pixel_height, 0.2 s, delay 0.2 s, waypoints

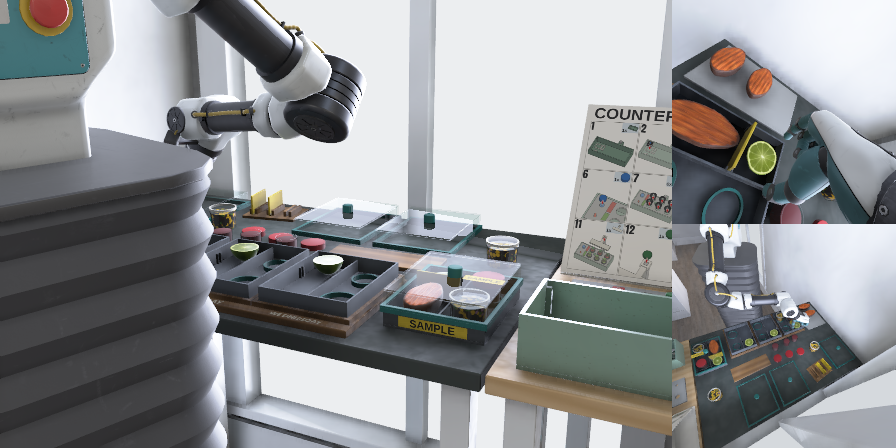R -301 377 1313, 0 100 0, -85 0 53, 47, tips 16 4 124, 15 90 125, 6 43 74, -10 40 66, -22 39 60. Base. Camera 439, -1 28 96, 100 2 0

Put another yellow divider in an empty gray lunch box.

R171225049500500499499t500500500i500500500m500500500r500500500l500500500 B500500500
